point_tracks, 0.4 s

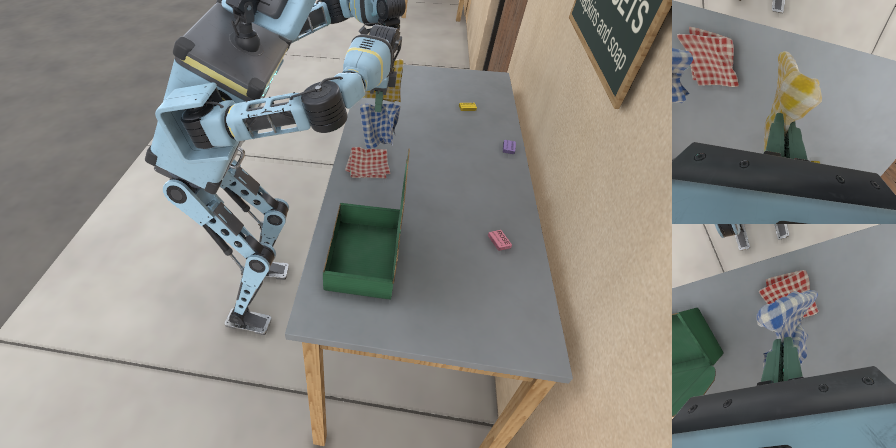R 132 -362 1374, 0 70 72, 19 -70 68, 3. L 173 -536 1545, 0 70 71, 18 -70 69, 3. Base. Camera 973, 0 -70 -71
0: (380.5, 69.1, 1.288)
1: (377.2, 107.8, 1.366)
2: (378.1, 103.9, 1.382)
10: (387.6, 33.9, 1.459)
11: (385.2, 67.1, 1.552)
12: (384.5, 70.1, 1.537)
base: (0.000, 0.000, 0.000)

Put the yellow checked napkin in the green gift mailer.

0: (380.4, 69.1, 1.288)
1: (377.1, 107.9, 1.365)
2: (378.1, 103.7, 1.382)
10: (387.6, 33.9, 1.459)
11: (385.1, 67.1, 1.552)
12: (384.4, 70.0, 1.537)
base: (0.000, -0.067, -0.004)
